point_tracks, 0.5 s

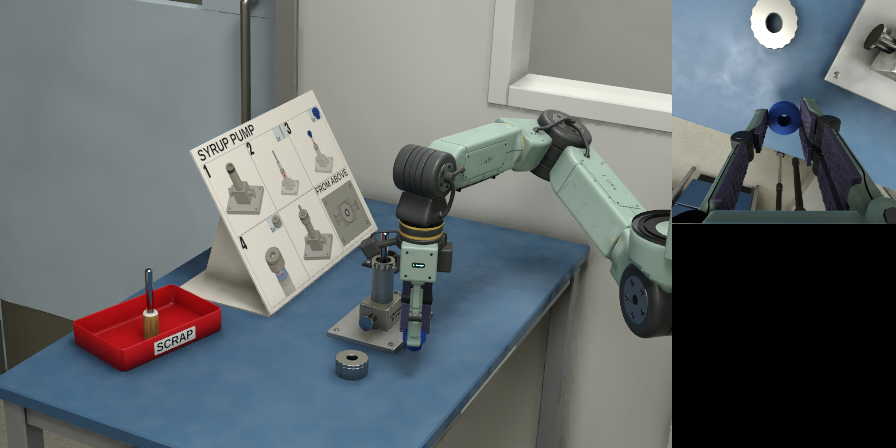R 117 154 1660, -3 92 38, 10 -38 92, 33. Camera 852, 2 -92 -38
0: (418.5, 252.6, 1.614)
1: (413.0, 335.0, 1.636)
2: (414.4, 318.6, 1.684)

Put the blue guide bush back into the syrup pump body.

0: (409.2, 172.9, 1.623)
1: (407.2, 251.2, 1.661)
2: (402.5, 245.9, 1.678)
